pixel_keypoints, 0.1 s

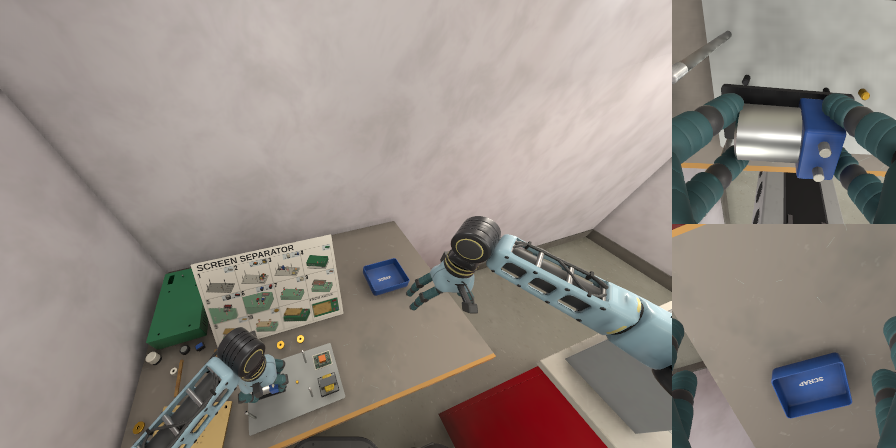R 258 189 564, 0 73 68, -100 0 0, 112, tips 19 -66 131, 19 66 131, -19 66 131, -19 -66 131. L -181 419 583, 2 77 64, 94 -24 26, 44, tips 19 30 130, 19 -31 131, -19 -30 131, -19 34 131. Base. Head 0 43. Camera 791, 0 -73 -68

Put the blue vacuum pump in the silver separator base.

R618569500t500500500i500500500m500500500r500500500 L418715500439734497420745504t500486497i501525493m501523494r501471492 B500500500
